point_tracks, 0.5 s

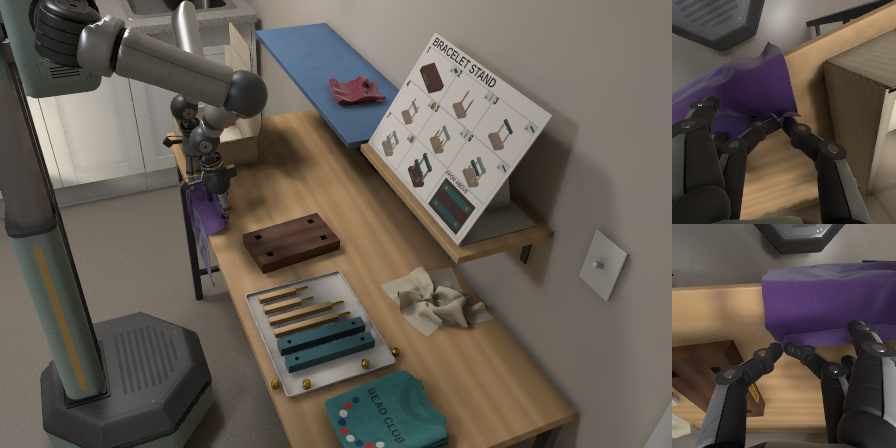R -312 -40 1744, 11 75 65, -41 -56 72, 0, tips 0 -10 144, 23 77 145, 0 8 146, -23 77 145. L -401 -168 1907, 10 68 73, 6 -73 68, 0, tips 0 7 146, 23 -78 145, 0 -10 148, -23 -80 145. Base. Camera 1113, 3 -79 -61
0: (214.1, 174.4, 1.666)
1: (225.1, 210.7, 1.737)
2: (223.0, 206.8, 1.752)
3: (0.000, -0.010, 0.144)
4: (0.023, 0.077, 0.145)
5: (0.000, 0.008, 0.146)
6: (-0.023, 0.077, 0.145)
10: (194.1, 137.9, 1.820)
11: (205.2, 166.1, 1.914)
12: (203.9, 170.5, 1.900)
13: (0.000, 0.007, 0.146)
14: (0.023, -0.078, 0.145)
15: (0.000, -0.010, 0.148)
16: (-0.023, -0.080, 0.145)
base: (0.000, 0.000, 0.000)

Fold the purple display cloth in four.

0: (214.2, 174.8, 1.666)
1: (225.2, 211.2, 1.736)
2: (223.2, 207.4, 1.751)
3: (0.000, 0.004, 0.138)
5: (0.000, -0.015, 0.134)
10: (194.0, 138.0, 1.821)
11: (205.1, 166.1, 1.915)
12: (203.7, 170.5, 1.902)
13: (0.000, -0.006, 0.139)
15: (0.000, 0.010, 0.139)
16: (-0.023, -0.079, 0.145)
